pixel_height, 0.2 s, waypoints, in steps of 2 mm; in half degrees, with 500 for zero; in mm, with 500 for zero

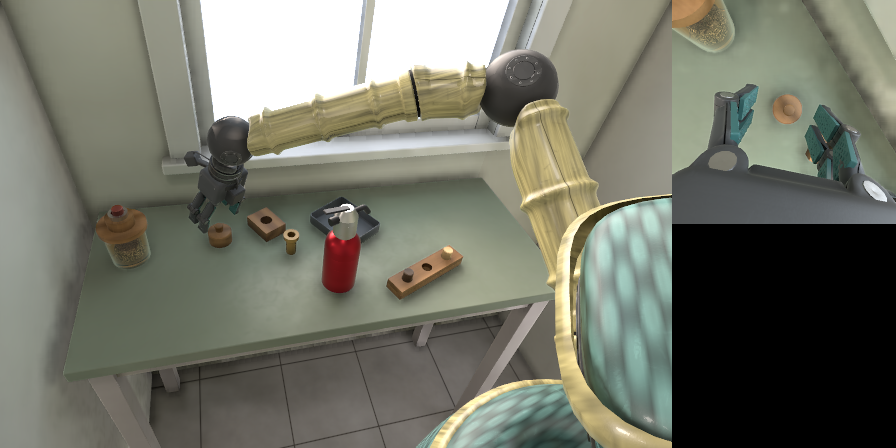R -215 640 720, -28 94 22, 62 0 78, 73. Camera 1560, 5 67 74, 100 -8 0

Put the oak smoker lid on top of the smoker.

R217214455500500500500
